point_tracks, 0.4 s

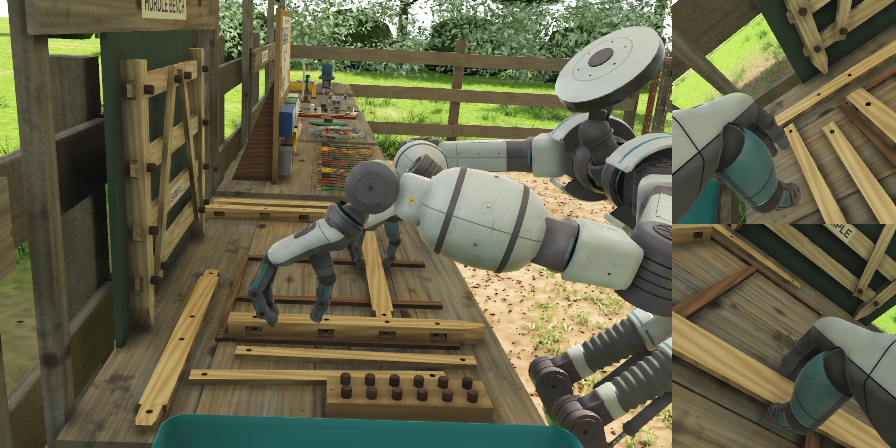R 93 94 1626, -6 96 29, -100 -5 -3, 39, tips 22 27 153, 30 86 155, 6 86 154. L -68 143 1082, -5 96 29, 100 4 4, 51, tips 21 -22 153, 30 -94 154, 6 -94 154. Base. Camera 588, 5 -96 -29
0: (376.1, 214.4, 1.592)
1: (384.0, 261.4, 1.627)
2: (360.5, 260.1, 1.625)
3: (0.022, 0.027, 0.153)
4: (0.030, 0.086, 0.155)
5: (0.006, 0.086, 0.154)
10: (296.0, 240.9, 1.047)
11: (315.2, 310.5, 1.083)
12: (271.9, 308.9, 1.080)
13: (0.021, -0.022, 0.153)
14: (0.030, -0.094, 0.154)
15: (0.006, -0.094, 0.154)
base: (0.000, 0.000, 0.000)

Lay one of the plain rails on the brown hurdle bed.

0: (377.2, 217.3, 1.575)
1: (381.6, 264.6, 1.610)
2: (363.9, 263.5, 1.609)
3: (0.023, 0.046, 0.149)
4: (0.030, 0.074, 0.152)
5: (0.006, 0.080, 0.153)
10: (295.9, 241.2, 1.047)
11: (315.2, 310.8, 1.083)
12: (271.8, 309.2, 1.080)
13: (0.022, -0.022, 0.153)
15: (0.006, -0.094, 0.155)
